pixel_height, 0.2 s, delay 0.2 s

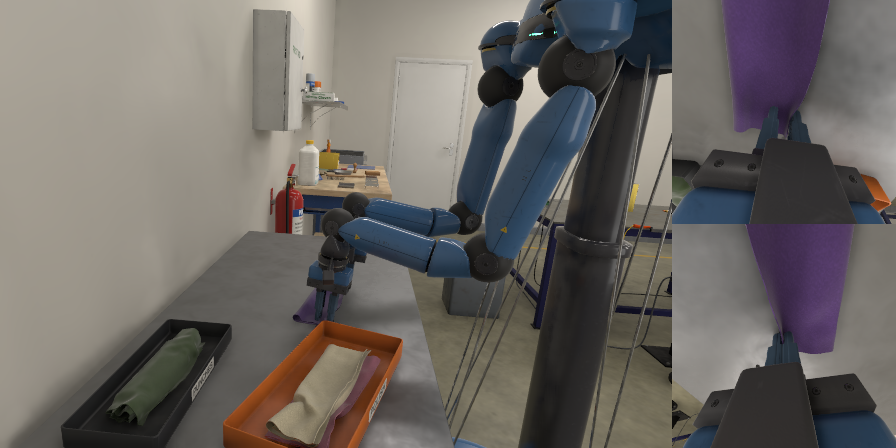R 53 454 1132, -6 100 1, -98 -7 17, 4. L -2 455 917, -8 100 2, 96 9 -27, 19. Base. Camera 469, 1 24 97, 100 -5 0

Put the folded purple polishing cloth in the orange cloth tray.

R345282011500500499502 L322315010500500499491 B500500500
